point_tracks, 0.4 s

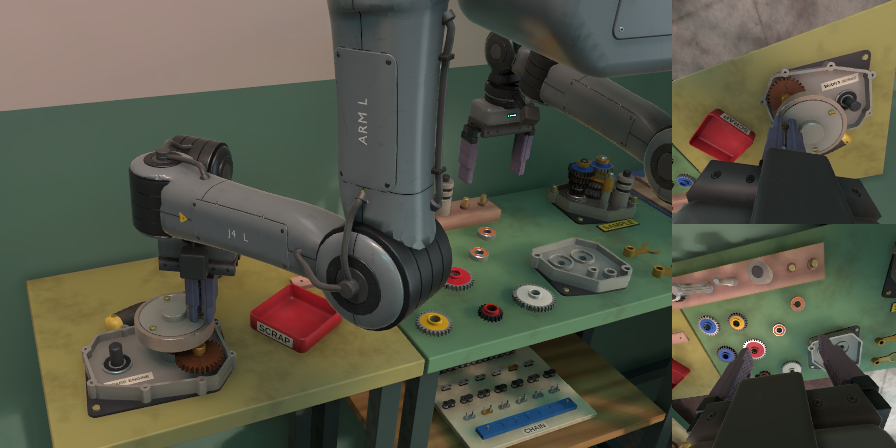R 264 -91 1249, -5 87 50, 91 -16 38, 94. L -176 113 977, -6 87 50, -100 -8 2, 7. Base. Camera 682, 5 -87 -50
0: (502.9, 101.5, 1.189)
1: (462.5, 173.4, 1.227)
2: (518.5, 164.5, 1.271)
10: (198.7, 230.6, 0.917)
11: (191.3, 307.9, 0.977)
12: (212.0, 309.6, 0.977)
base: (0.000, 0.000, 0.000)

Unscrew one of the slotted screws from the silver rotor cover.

0: (502.9, 101.6, 1.189)
1: (462.5, 173.5, 1.227)
2: (518.5, 164.5, 1.270)
10: (198.4, 230.7, 0.917)
11: (194.9, 311.8, 0.970)
12: (207.8, 306.3, 0.982)
